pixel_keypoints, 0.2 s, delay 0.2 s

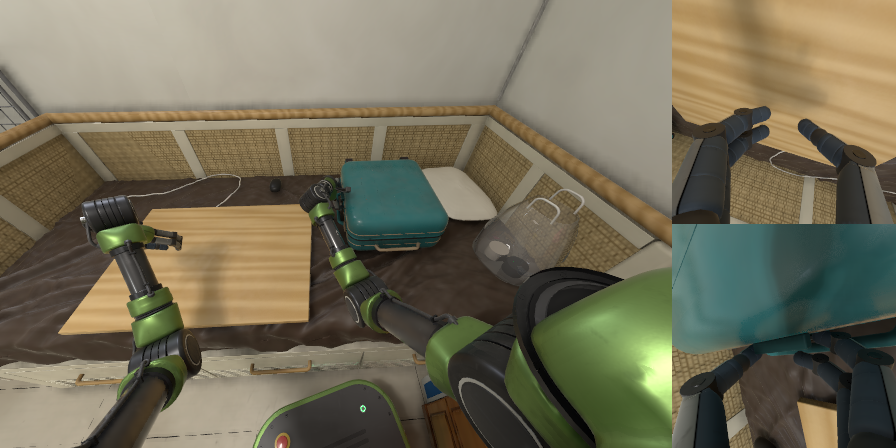R 16 -111 929, 36 17 92, -8 99 -15, 43, tips 0 -32 144, 12 39 146, -12 17 142. L -525 69 709, 17 34 93, -97 21 11, 30, tips 0 24 145, 12 -23 146, -12 -23 146. Base. Head -18 46. Camera 701, 0 -69 -72

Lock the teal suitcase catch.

R492446500503447501502473500t500499501i500492499m500515504 L296514500327533501343528500t500501500i500500500m500500500 B500500500
